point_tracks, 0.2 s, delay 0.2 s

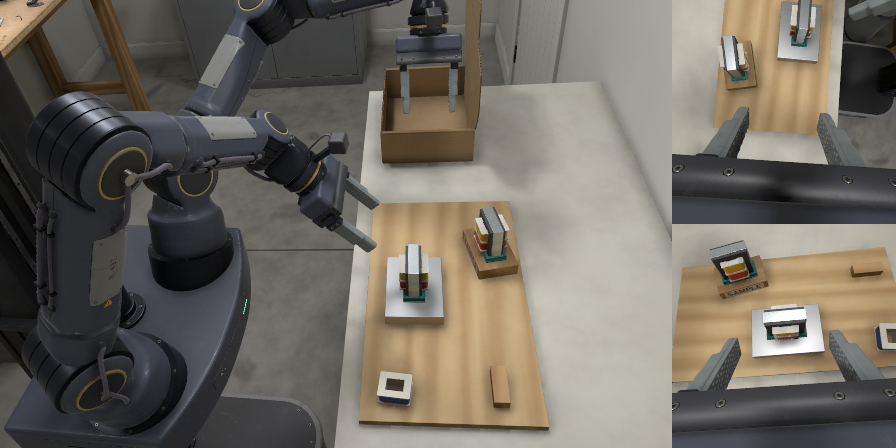R 53 -3 963, 74 53 41, -9 69 -72, 89. L 165 -209 1057, 5 96 26, -99 1 14, 68. Camera 850, -11 -73 -68
0: (312.1, 179.4, 0.913)
1: (369.7, 199.0, 1.002)
2: (366.0, 245.4, 0.924)
10: (427.4, 34.3, 1.026)
11: (403.1, 106.1, 1.063)
12: (453.5, 104.0, 1.051)

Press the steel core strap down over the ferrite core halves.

done
